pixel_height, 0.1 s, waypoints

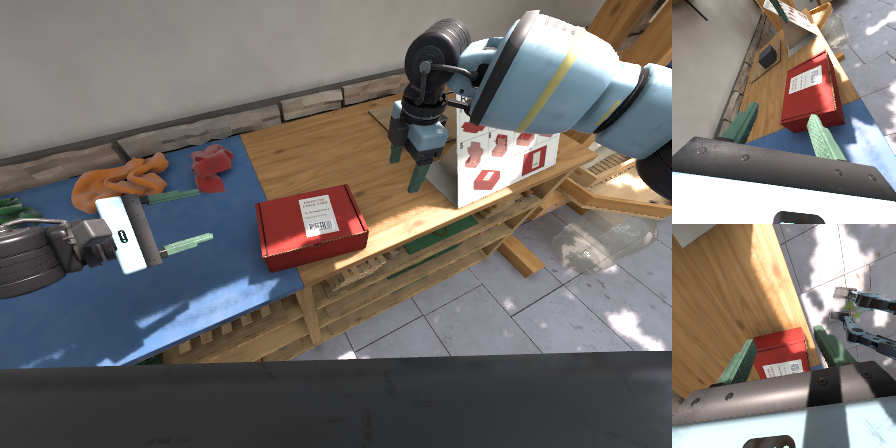R 139 349 392, 0 100 0, 27 0 -96, 80. L -243 348 275, 71 35 61, 18 75 -63, 69. Base. Head -1 53. Camera 558, 0 80 60, 100 0 0

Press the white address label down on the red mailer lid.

done
